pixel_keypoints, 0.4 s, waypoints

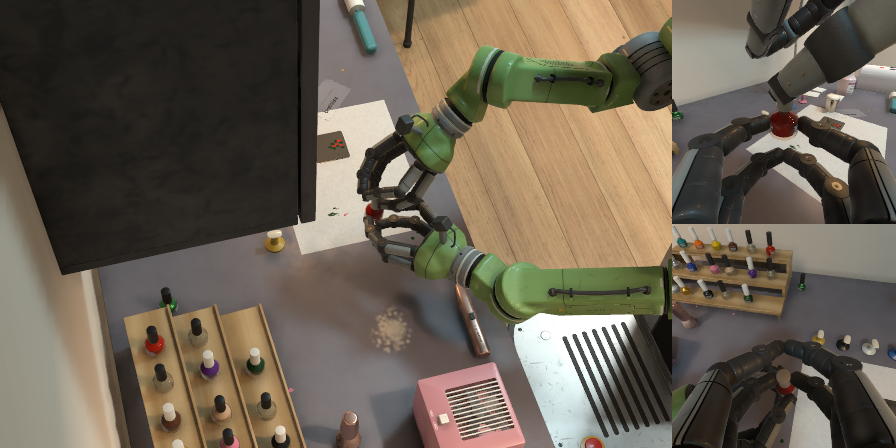R 57 -47 1691, -68 65 33, -49 -74 46, 0, tips 18 -6 146, 18 7 146, -18 13 147, -18 -14 146. L 68 -5 1749, -79 -42 45, 61 -66 44, 22, tips 18 19 146, 18 -20 146, -18 -5 146, -18 5 146. Camera 2319, 3 -54 -84

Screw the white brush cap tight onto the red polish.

R592372500t500502499i500496498m500495498r500505498 L606544500551479501533509499t500503500i500496500m500497500r500503500
